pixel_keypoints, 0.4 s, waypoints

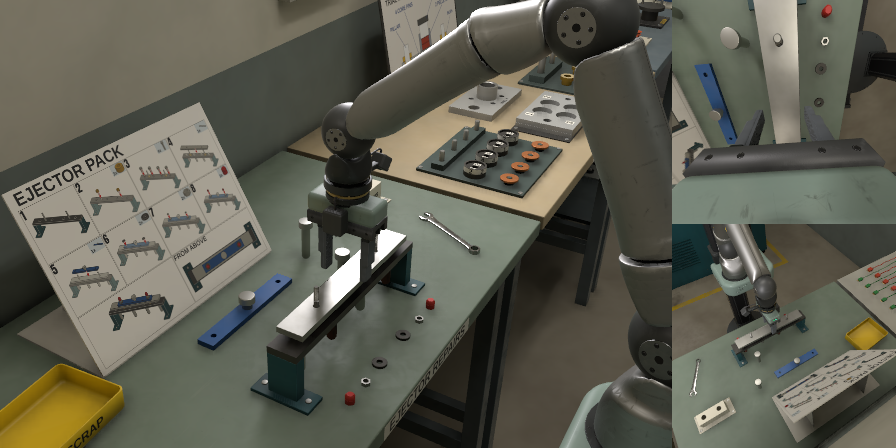R 15 64 1215, -1 86 50, 86 27 -44, 58. Camera 795, 1 -86 -50

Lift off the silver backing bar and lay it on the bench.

R511473507488564507532586507
